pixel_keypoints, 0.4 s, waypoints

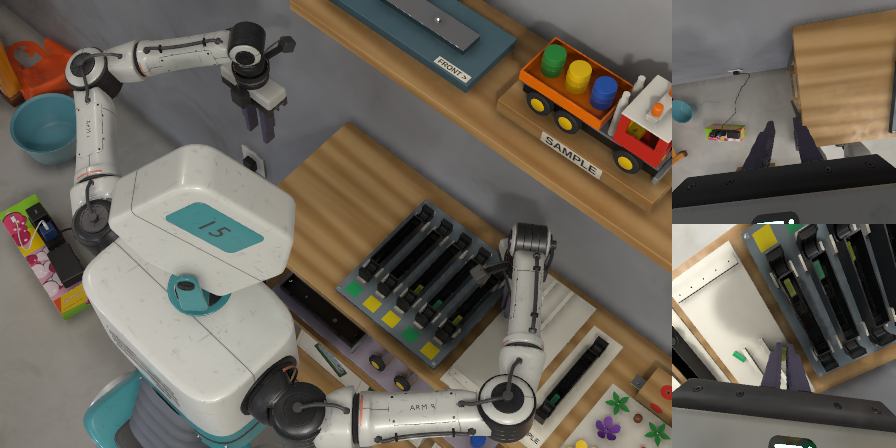R 330 160 1877, 2 50 86, -17 -85 50, 8. L -150 -187 1966, 3 50 86, 74 57 -36, 35. Base. Camera 1734, -2 -50 -86

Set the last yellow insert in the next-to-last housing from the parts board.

R682571487674623489672607487
